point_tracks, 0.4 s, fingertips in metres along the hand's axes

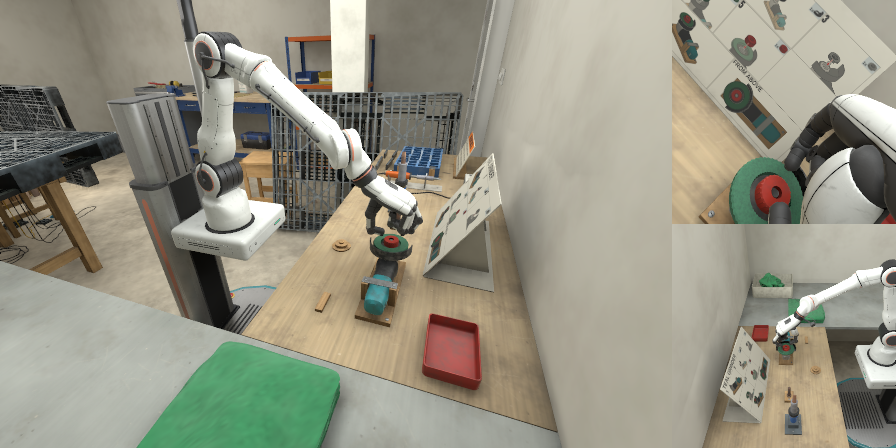R 159 34 863, 3 87 50, 100 1 -8, 24, tips 21 35 155, 24 97 157, 9 63 91, -14 60 81, -31 58 74. Base. Camera 590, -2 -87 -50
0: (394.0, 196.6, 0.803)
1: (383.3, 234.8, 0.864)
2: (398.8, 235.0, 0.861)
3 thumb: (0.021, 0.035, 0.155)
4 index: (0.024, 0.097, 0.157)
5 middle: (0.009, 0.063, 0.091)
6 ring: (-0.014, 0.060, 0.081)
7 little: (-0.031, 0.058, 0.074)
base: (0.000, 0.000, 0.000)

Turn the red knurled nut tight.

0: (387.8, 182.5, 0.787)
1: (375.2, 223.4, 0.850)
2: (403.2, 221.4, 0.842)
3 thumb: (0.022, 0.011, 0.176)
4 index: (0.021, 0.121, 0.178)
5 middle: (0.009, 0.062, 0.104)
6 ring: (-0.014, 0.057, 0.090)
7 little: (-0.030, 0.056, 0.082)
